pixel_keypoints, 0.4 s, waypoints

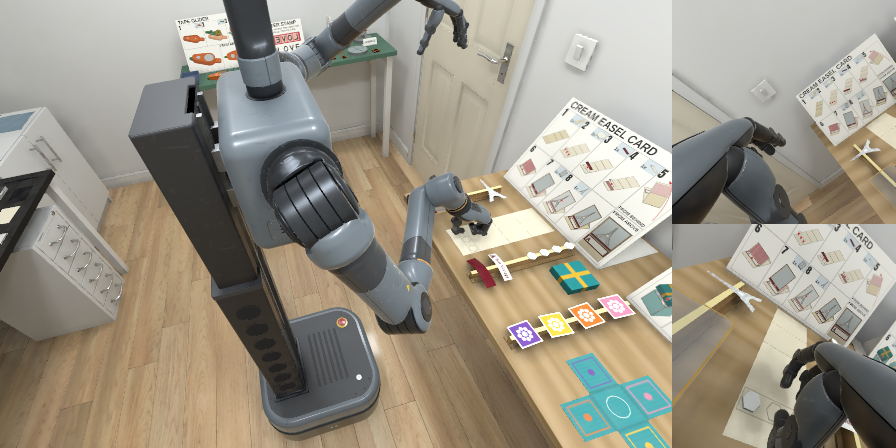R 390 23 981, 8 69 72, 99 -12 0, 14, tips 17 25 108, 26 68 110, 6 44 75, -13 40 66. L 281 -472 887, 8 69 72, -96 24 -13, 96, tips 17 13 122, 29 -106 123, 6 -107 125, -18 -107 121. Base. Camera 778, -8 -69 -72

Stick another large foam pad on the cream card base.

R676472433657521439669518439t500500500i500500499m500500500r500500500 L612154500 B500500499
